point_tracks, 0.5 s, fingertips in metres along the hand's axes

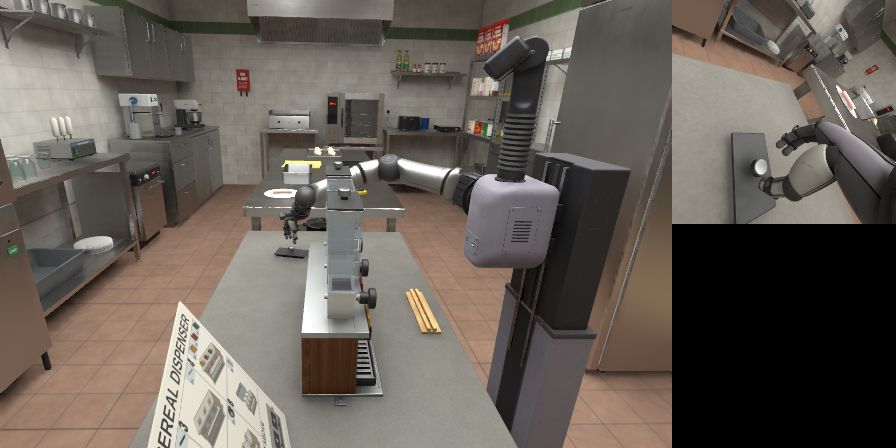R -161 52 1354, -2 94 33, -49 -30 82, 40, tips 12 13 105, 20 66 105, 6 65 105, -9 34 55. Base. Camera 563, 2 -94 -33
0: (289.8, 205.6, 1.314)
1: (293.9, 240.1, 1.329)
2: (287.4, 234.7, 1.378)
3 thumb: (0.012, 0.013, 0.105)
4 index: (0.020, 0.066, 0.105)
5 middle: (0.006, 0.065, 0.105)
6 ring: (-0.009, 0.034, 0.055)
base: (0.000, 0.000, 0.000)

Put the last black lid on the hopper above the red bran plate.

0: (290.0, 207.1, 1.315)
1: (294.0, 241.6, 1.330)
2: (287.5, 236.1, 1.379)
